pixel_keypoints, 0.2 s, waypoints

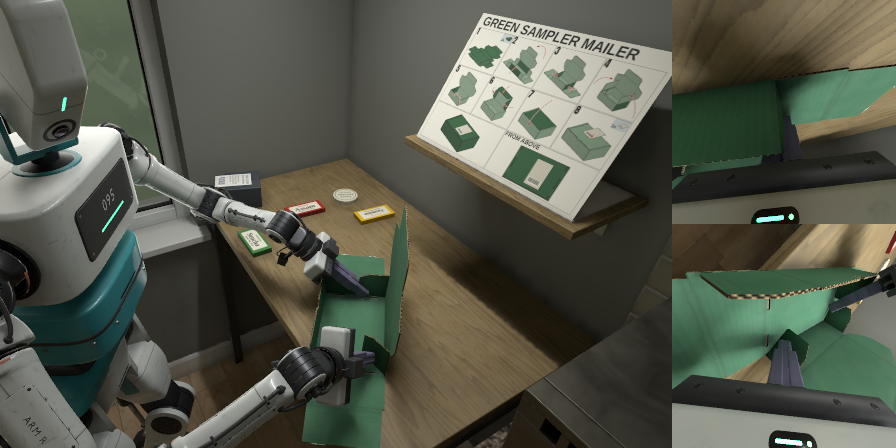R 64 273 916, 45 17 87, 9 -99 15, 0. L 66 165 1108, 72 61 32, 10 -55 83, 2. Base. Camera 775, 2 -83 -56

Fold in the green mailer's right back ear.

R512693525539694518540679518 L490557499526595497525601503
